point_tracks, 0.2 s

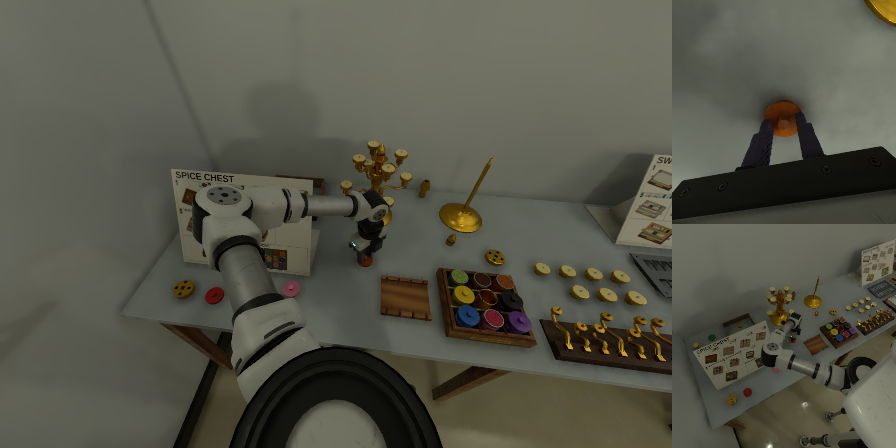R 95 104 807, 0 67 74, 79 -45 41, 30. Base. Head 0 48. Camera 696, 0 -67 -74
0: (368.0, 231.1, 0.718)
1: (358.6, 258.9, 0.797)
2: (370.0, 251.2, 0.817)
base: (0.000, 0.000, 0.000)
head: (-0.001, 0.839)

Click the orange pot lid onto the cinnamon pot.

0: (367.8, 232.0, 0.720)
1: (358.4, 259.7, 0.799)
2: (369.8, 251.9, 0.820)
head: (0.002, 0.841)
